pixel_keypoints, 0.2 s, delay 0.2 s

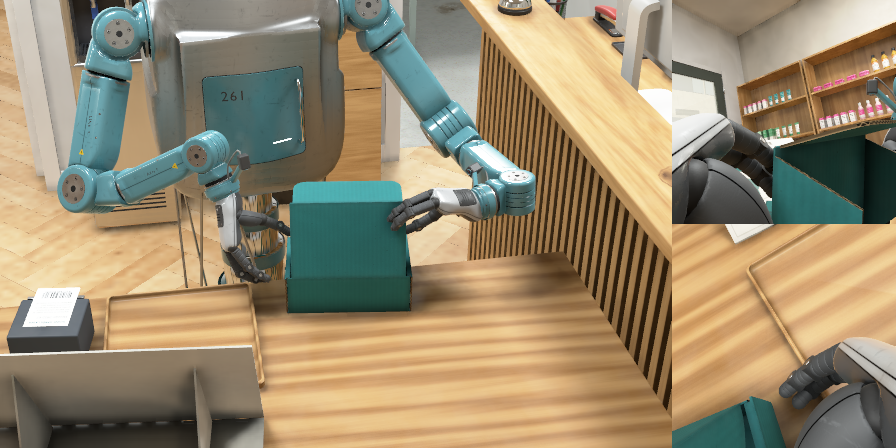R -113 54 1852, 82 47 33, -43 88 -20, 80, tips 15 -1 125, 21 94 126, 4 95 126. L 119 1 1824, -83 49 27, 42 24 88, 51, tips 16 -14 124, 21 -80 125, 4 -79 126. Base. Camera 1913, -1 -85 -52

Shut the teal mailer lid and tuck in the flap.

R382500504449511503427580504t500500500i500500500m500500500 L621449508571509504558492507t499500500i500503501m500500500 B500500500
